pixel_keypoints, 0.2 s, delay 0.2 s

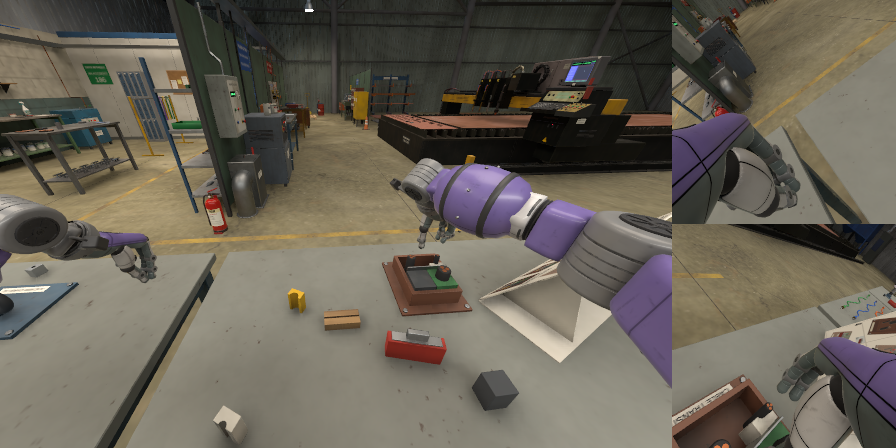R 264 46 618, -1 85 53, 89 -23 40, 56, tips 15 11 124, 24 82 125, 6 83 125, -10 40 66. L -419 114 491, 0 86 51, 5 51 -86, 0, tips 15 -44 124, 24 -53 126, 6 -51 125, -10 -41 60. Base. Head -5 31. Camera 519, 0 -86 -51

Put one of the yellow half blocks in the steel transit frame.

R576466468562536455572518484t500500500i500500500m500500500r500500500 L282507501t500497499i500502499m500502499r500500500
